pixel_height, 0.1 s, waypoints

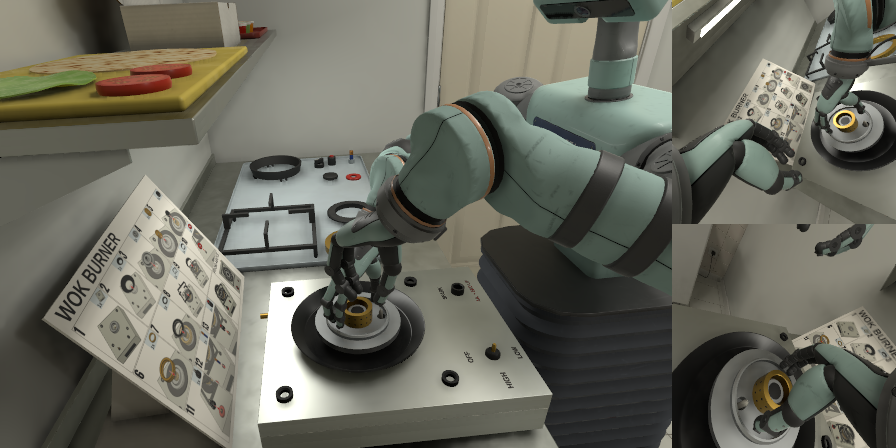R 14 409 502, -1 100 0, -76 -1 -64, 66, tips 12 0 105, 21 79 106, 5 78 105. L 22 280 370, 1 100 0, 86 -1 -50, 17, tips 12 -24 104, 19 -54 106, 6 -54 105. Base. Camera 537, -2 47 88, 100 4 0

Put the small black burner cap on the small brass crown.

R355302137t500500500i500500500m500500500 L365290257500501501499t500499500i500500500m500500500 B500500500
